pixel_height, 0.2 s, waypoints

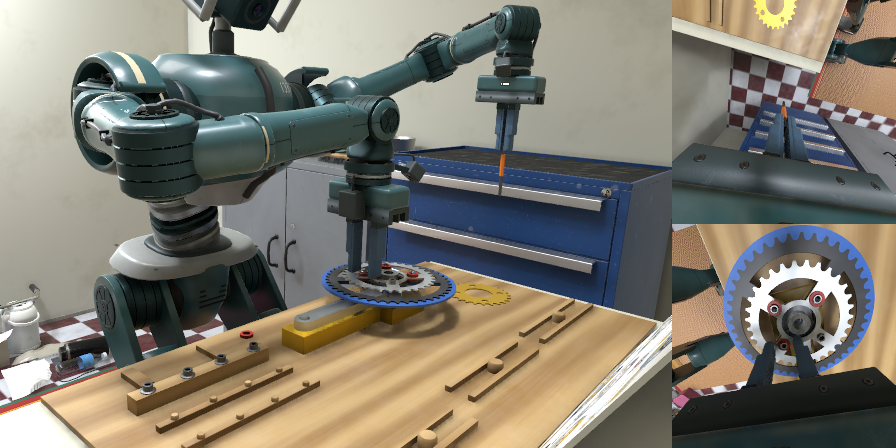R 50 246 783, 0 100 0, 74 0 -67, 27. L 313 88 1052, 0 100 0, -76 0 65, 4. Base. Camera 321, 1 23 97, 100 -4 0

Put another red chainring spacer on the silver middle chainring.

R364259083 L504143233500500500496 B500500500
